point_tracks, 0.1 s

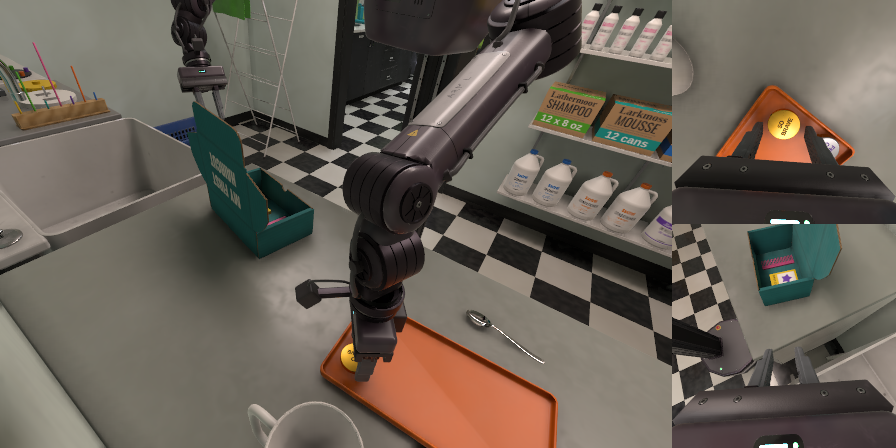R -326 -286 839, 24 96 15, -83 28 -48, 30. L 38 196 485, -9 78 62, -3 -62 78, 59. Base. Camera 475, 9 -78 -62
0: (198.8, 68.8, 0.822)
1: (221.9, 114.3, 0.851)
2: (202.7, 116.5, 0.827)
10: (372.2, 302.1, 0.411)
11: (357.4, 328.2, 0.516)
12: (362.1, 376.6, 0.454)
base: (0.000, 0.000, 0.000)

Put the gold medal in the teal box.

0: (198.9, 68.7, 0.822)
1: (222.1, 114.2, 0.852)
2: (202.9, 116.4, 0.827)
10: (371.6, 305.3, 0.416)
11: (356.9, 330.8, 0.521)
12: (361.5, 379.0, 0.459)
